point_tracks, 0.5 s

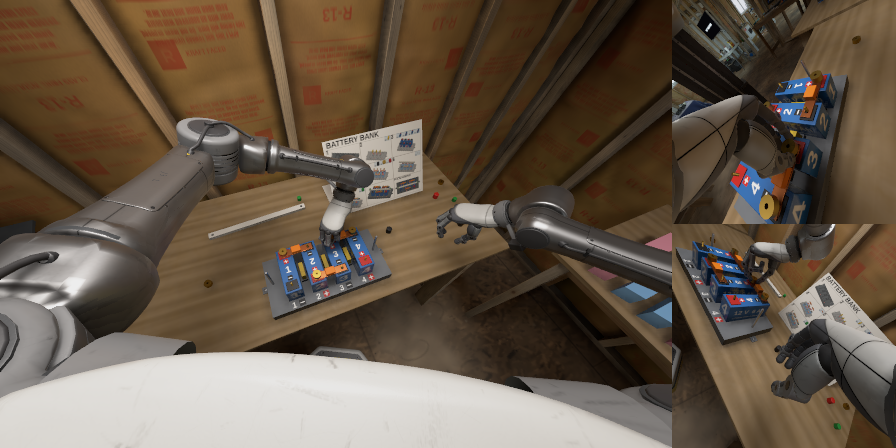R 339 37 663, 0 56 83, -78 -52 35, 29, tips 15 28 134, 26 73 135, 7 73 135, -11 44 71. L -17 42 741, 1 58 81, 41 -74 53, 15, tips 16 -34 133, 27 -68 136, 6 -61 133, -11 -46 60. Base. Head 5 55. Camera 760, 0 -57 -82
0: (469.7, 210.7, 0.564)
1: (457.5, 239.9, 0.655)
2: (441.8, 231.0, 0.672)
3: (0.015, 0.028, 0.134)
4: (0.026, 0.073, 0.135)
5: (0.007, 0.073, 0.135)
6: (-0.011, 0.044, 0.071)
10: (328.7, 213.5, 0.644)
11: (332.1, 231.8, 0.750)
12: (327.6, 239.9, 0.732)
13: (0.016, -0.034, 0.133)
14: (0.027, -0.068, 0.136)
15: (0.006, -0.061, 0.133)
16: (-0.011, -0.046, 0.060)
base: (0.000, 0.000, 0.000)
head: (0.093, 0.961)

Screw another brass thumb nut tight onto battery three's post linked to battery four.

0: (468.9, 210.5, 0.564)
1: (457.0, 239.6, 0.655)
2: (441.3, 230.8, 0.672)
4: (0.026, 0.073, 0.136)
5: (0.006, 0.074, 0.135)
6: (-0.011, 0.044, 0.070)
10: (327.6, 213.3, 0.645)
11: (331.4, 230.3, 0.755)
12: (325.7, 240.5, 0.732)
13: (0.015, -0.029, 0.133)
14: (0.026, -0.072, 0.135)
15: (0.007, -0.069, 0.133)
16: (-0.011, -0.046, 0.061)
head: (0.095, 0.961)
